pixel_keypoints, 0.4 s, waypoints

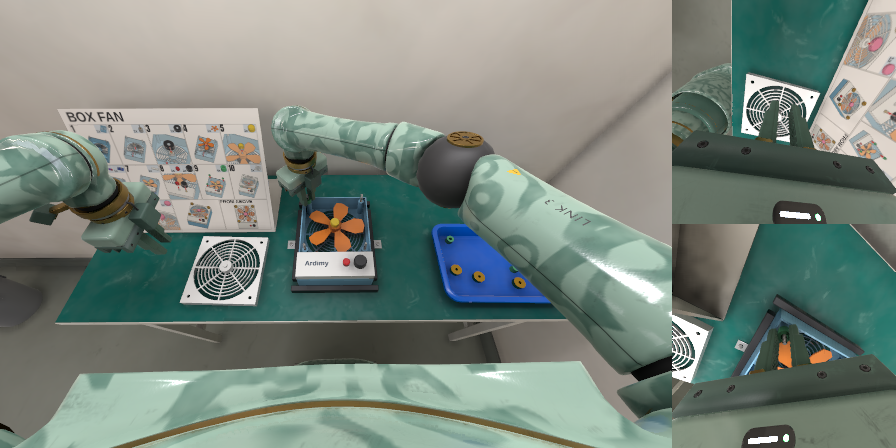R -74 -67 623, 0 53 85, 70 -60 37, 16. L -347 39 474, 0 54 84, -1 -84 54, 16. Base. Camera 564, 0 -53 -85

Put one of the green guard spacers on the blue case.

R465410504464469499478452508 L278474501 B500500500
